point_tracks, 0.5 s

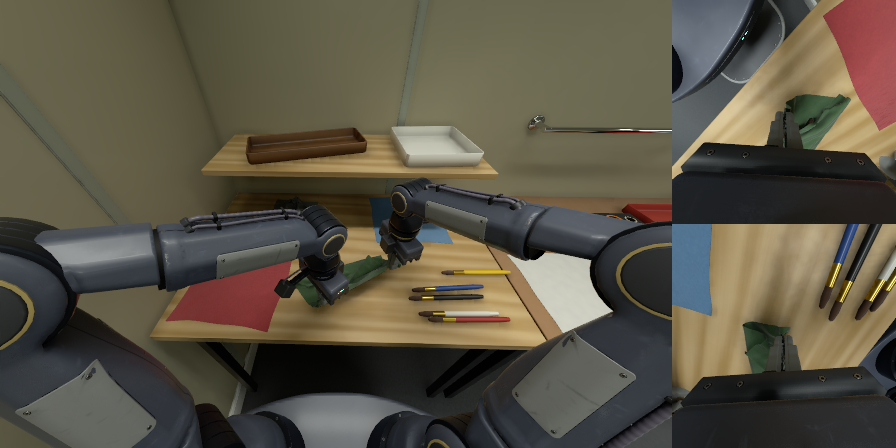R 152 107 605, -1 72 69, 37 65 -67, 2. L -29 172 526, -2 72 70, -64 -54 54, 2. Base. Head 0 42. Camera 550, 0 -74 -67
0: (400.9, 231.9, 0.522)
1: (389.1, 259.6, 0.612)
2: (393.5, 265.8, 0.598)
10: (321.5, 266.5, 0.442)
11: (319.9, 292.8, 0.532)
12: (325.7, 299.6, 0.520)
base: (0.000, 0.000, 0.000)
head: (-0.001, 0.735)

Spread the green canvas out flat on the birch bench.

0: (398.8, 220.5, 0.509)
1: (386.2, 248.8, 0.603)
2: (390.2, 255.6, 0.587)
10: (312.1, 248.0, 0.446)
11: (312.0, 274.9, 0.540)
12: (316.5, 282.4, 0.526)
head: (-0.001, 0.736)
